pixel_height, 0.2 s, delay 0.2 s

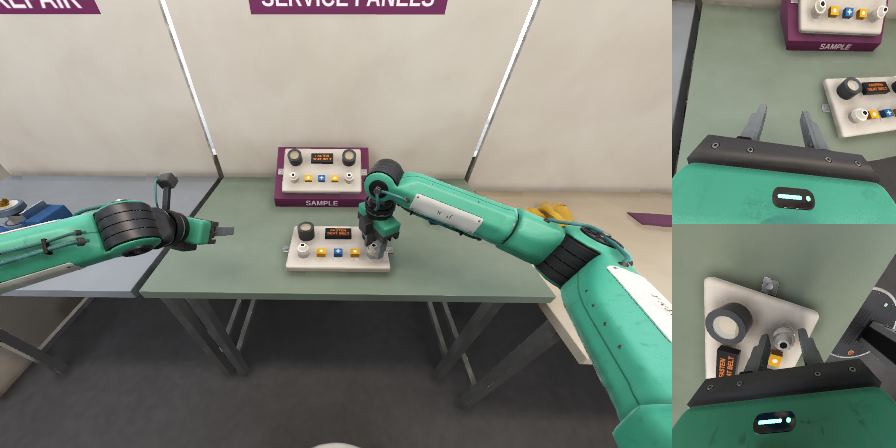R 102 465 452, 0 100 1, 46 1 -89, 42. L -289 391 446, 21 65 73, 96 0 -27, 50. Base. Head 0 40. Camera 517, 0 64 76, 100 0 0

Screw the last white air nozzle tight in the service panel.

R373247053500396499500 L218228127 B500500500 E499500
